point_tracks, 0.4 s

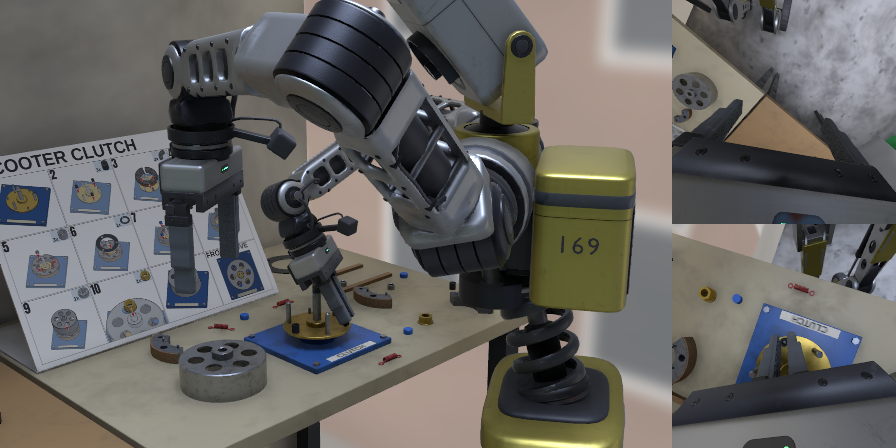R 14 146 1520, 46 88 14, -24 27 -93, 11. L -138 43 1016, 1 96 28, -27 27 -92, 110. Base. Camera 618, -1 -96 -28
0: (309.2, 248.1, 1.503)
1: (345.6, 309.3, 1.534)
2: (341.2, 316.2, 1.506)
10: (201.7, 153.8, 0.982)
11: (182.3, 282.3, 0.956)
12: (229.7, 244.9, 1.076)
base: (0.000, 0.000, 0.000)

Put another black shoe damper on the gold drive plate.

0: (309.4, 250.4, 1.504)
1: (344.9, 312.8, 1.531)
2: (342.0, 317.3, 1.512)
